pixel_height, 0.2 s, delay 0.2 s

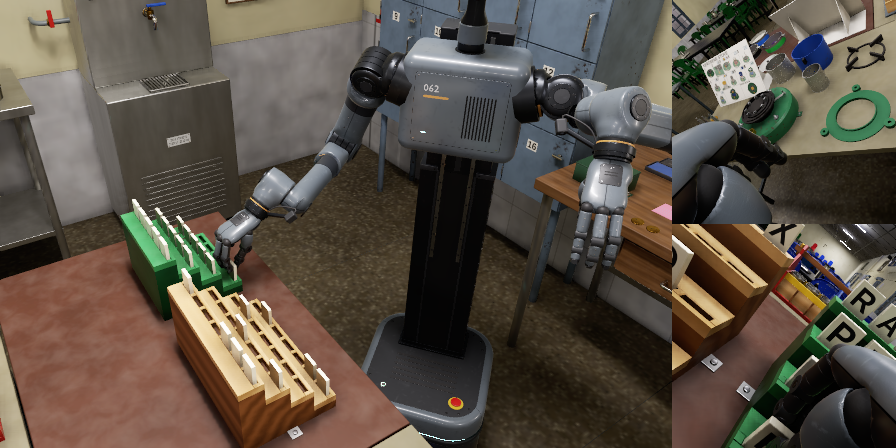R -243 887 1132, -17 98 -12, -78 -21 -59, 2, tips 17 37 123, 24 56 124, 6 55 125, -14 43 57. L 429 574 818, 0 100 0, 32 0 95, 96, tips 17 13 122, 29 -106 123, 6 -107 125, -18 -107 121. Camera 954, 1 56 83, 100 -1 0

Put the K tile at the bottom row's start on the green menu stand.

R231264067500500500505t500497500i500503500m500503500r500499501 L582237380
